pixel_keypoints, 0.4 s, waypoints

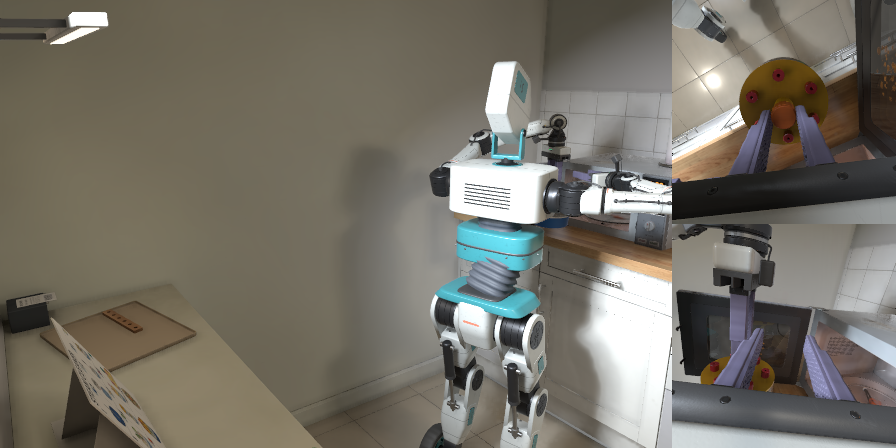R 964 -196 2165, -21 -23 95, 98 -9 20, 55. L 879 -151 2245, 3 96 27, -21 -26 94, 32. Base. Camera 778, -3 -96 -27

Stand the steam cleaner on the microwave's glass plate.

R763433501 L717398499713441493716443506 B500500500
